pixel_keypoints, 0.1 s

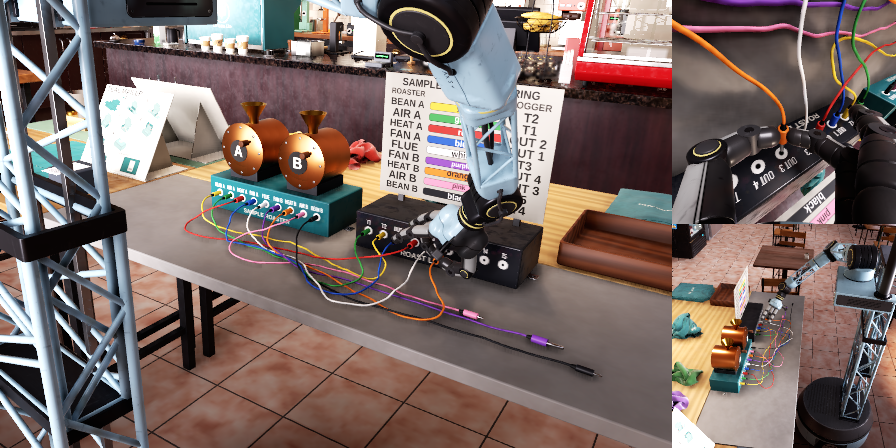R 222 77 1296, -23 50 84, -69 -69 22, 6, tips 0 -17 159, 30 93 177, 0 13 161, -30 94 177. Base. Camera 586, 3 -93 -36

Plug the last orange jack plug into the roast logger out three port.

R624509505605553505598543504t500508496i500500500m500489494r500500500
